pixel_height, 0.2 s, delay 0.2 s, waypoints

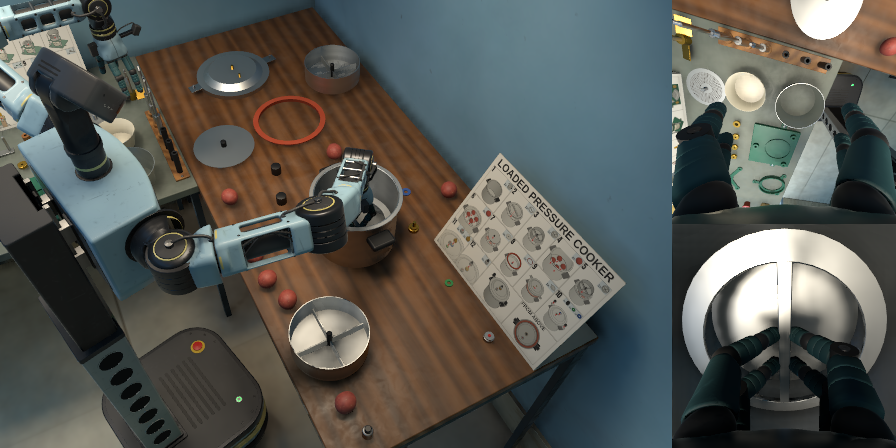R 47 1217 974, 0 100 0, 89 0 46, 5, tips 19 -10 130, 19 11 131, -19 11 131, -19 -10 131. L -568 982 1267, 0 100 0, 65 0 -76, 112, tips 19 66 131, 19 -66 131, -19 -66 131, -19 66 131. Base. Camera 1282, 0 78 62, 100 0 0

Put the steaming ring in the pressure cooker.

R353229029500501499495t500527484i500461470m500461470r500539469 L120077300500500500500 B500500501
